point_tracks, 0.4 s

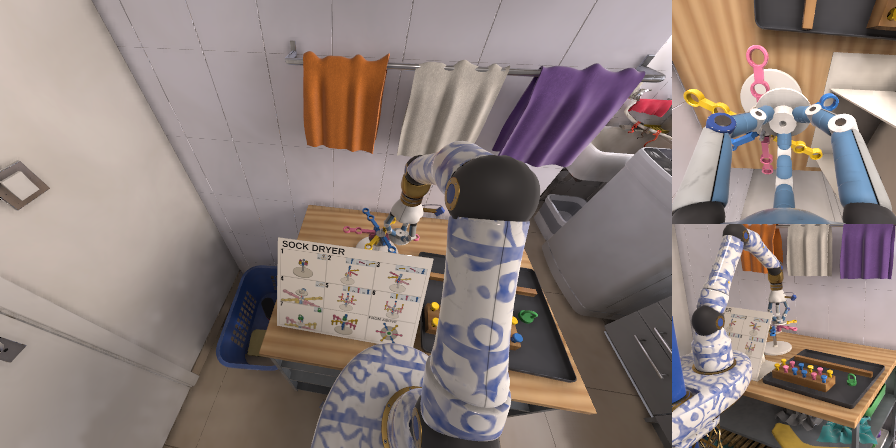R 210 30 798, 0 65 76, -61 61 -52, 24, tips 0 -21 146, 17 10 146, -17 10 146. Base. Camera 797, 0 -67 -74
0: (407.4, 206.3, 0.707)
1: (402.5, 228.0, 0.809)
2: (396.1, 236.5, 0.787)
3: (0.000, -0.021, 0.146)
4: (0.017, 0.010, 0.146)
5: (-0.017, 0.010, 0.146)
base: (0.000, 0.000, 0.000)

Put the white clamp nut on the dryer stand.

0: (387.7, 197.4, 0.738)
1: (383.2, 220.1, 0.838)
2: (380.2, 226.1, 0.821)
3: (0.000, -0.005, 0.139)
4: (-0.001, -0.003, 0.135)
5: (0.000, -0.001, 0.136)
